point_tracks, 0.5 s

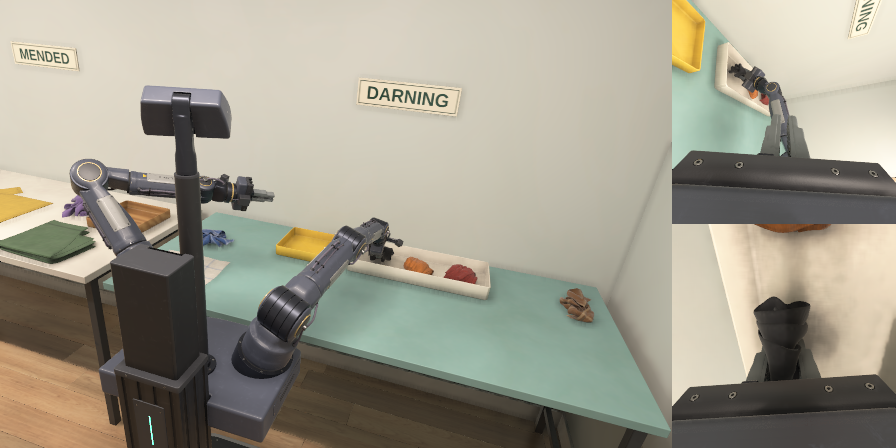R 186 120 1811, 12 47 88, -26 87 -42, 26. L -226 -93 1451, 89 7 46, 35 -74 -57, 8. Base. Camera 861, 8 -92 -40
0: (377.6, 238.8, 1.706)
1: (379.7, 246.1, 1.821)
2: (377.4, 255.8, 1.801)
10: (234.1, 192.1, 1.396)
11: (270.1, 192.6, 1.443)
12: (267.9, 198.9, 1.459)
base: (0.000, 0.000, 0.000)

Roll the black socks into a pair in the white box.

0: (377.1, 241.3, 1.706)
1: (379.2, 248.7, 1.820)
2: (376.9, 258.1, 1.801)
10: (234.1, 192.1, 1.396)
11: (270.1, 192.5, 1.442)
12: (267.9, 199.0, 1.459)
